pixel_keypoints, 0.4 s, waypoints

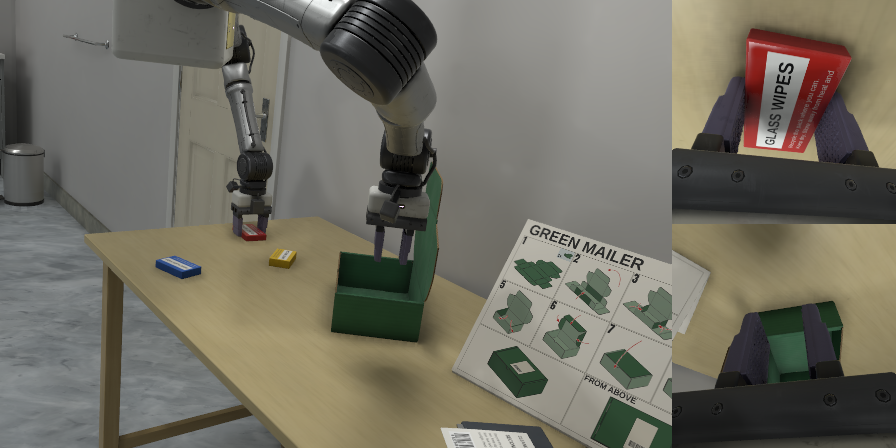R 90 48 1106, -12 96 27, -99 -12 1, 30. L -230 16 1800, -11 96 27, 87 -4 50, 57. Base. Camera 542, 11 -96 -27

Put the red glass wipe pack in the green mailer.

R564436500569545499538539499 L418431497426495496402497498 B500500500
